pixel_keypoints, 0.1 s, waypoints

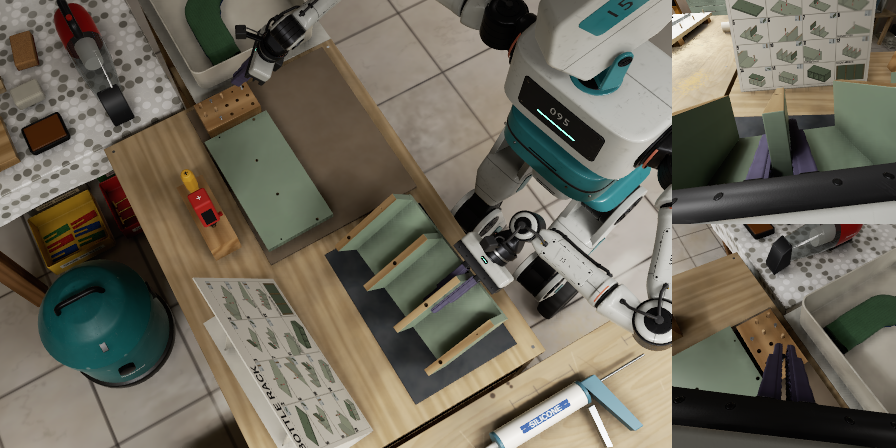R -242 -359 1784, -53 23 82, 20 -90 38, 6. L 210 169 1550, -69 63 36, -57 -77 28, 16. Base. Camera 1628, -5 -39 -92

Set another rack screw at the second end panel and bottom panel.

R444262485421301485421291484 L633554474593598488599609493 B500500500
